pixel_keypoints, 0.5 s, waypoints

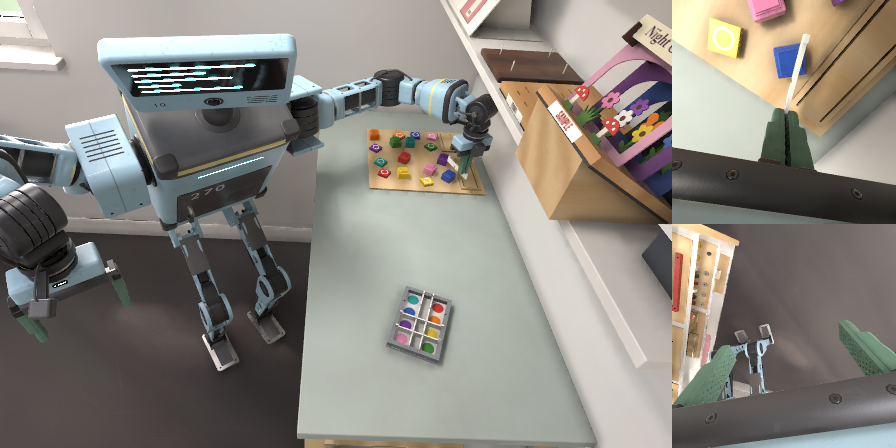R -398 144 662, -5 72 70, -83 36 -43, 110. L 399 -172 1313, -5 71 70, 93 -23 30, 2. Base. Camera 856, 5 -72 -70

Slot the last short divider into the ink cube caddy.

R218561500 L630425381620475389617478389 B500500500
